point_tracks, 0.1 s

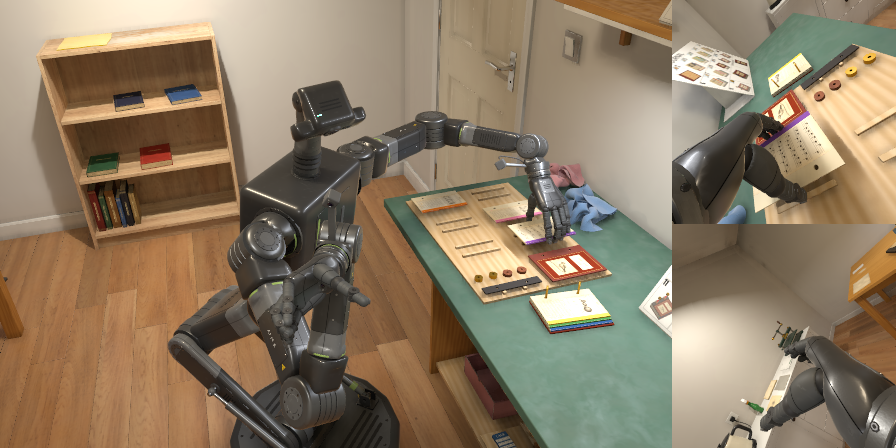R -16 126 888, 38 42 -82, -92 24 -30, 96, tips 15 -12 123, 21 106 124, 4 106 125, -13 107 122, -28 104 102. L 549 14 1661, 6 86 50, -26 -47 84, 95, tips 15 8 124, 21 -102 125, 4 -102 126, -12 -102 121, -28 -107 100. Base. Camera 955, -6 -86 -51
0: (296.5, 270.0, 0.987)
1: (360.8, 299.3, 0.906)
2: (286.0, 322.3, 0.871)
3: (0.015, -0.012, 0.123)
4: (0.021, 0.106, 0.124)
5: (0.004, 0.106, 0.125)
6: (-0.013, 0.107, 0.122)
7: (-0.028, 0.104, 0.102)
10: (544.1, 188.3, 1.601)
11: (527.9, 218.0, 1.710)
12: (550.9, 238.7, 1.612)
13: (0.015, 0.008, 0.124)
14: (0.021, -0.102, 0.125)
15: (0.004, -0.102, 0.126)
16: (-0.012, -0.102, 0.121)
17: (-0.028, -0.107, 0.100)
base: (0.000, 0.000, 0.000)

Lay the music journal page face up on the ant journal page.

0: (296.3, 270.2, 0.987)
1: (360.6, 299.4, 0.906)
2: (285.8, 322.6, 0.871)
10: (549.1, 193.2, 1.550)
11: (534.3, 224.7, 1.653)
12: (554.6, 243.7, 1.568)
13: (0.015, 0.002, 0.125)
14: (0.021, -0.099, 0.126)
15: (0.004, -0.100, 0.126)
16: (-0.012, -0.101, 0.121)
17: (-0.028, -0.106, 0.101)
